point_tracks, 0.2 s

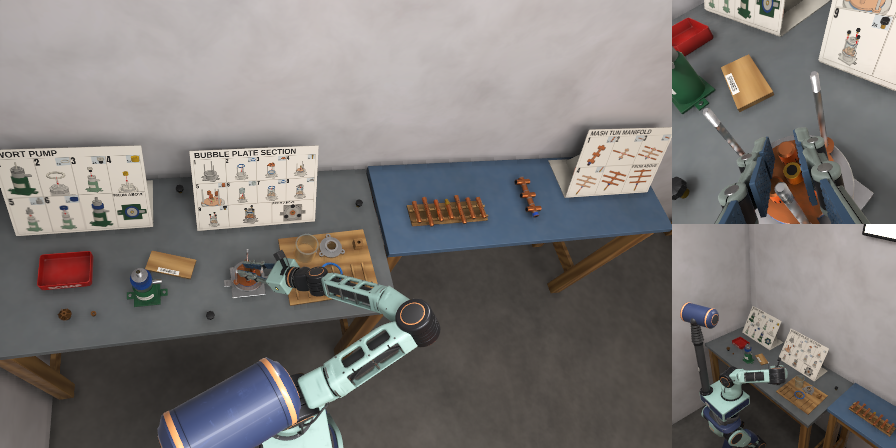R -286 146 1594, -84 -8 53, 40 -76 52, 23. Base. Camera 1598, 18 -47 -86
0: (274.9, 273.3, 1.530)
1: (242.6, 273.9, 1.583)
2: (249.2, 263.1, 1.606)
base: (0.000, 0.000, 0.000)

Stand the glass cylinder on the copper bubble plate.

0: (283.7, 275.1, 1.511)
1: (250.7, 275.5, 1.564)
2: (257.2, 264.6, 1.587)
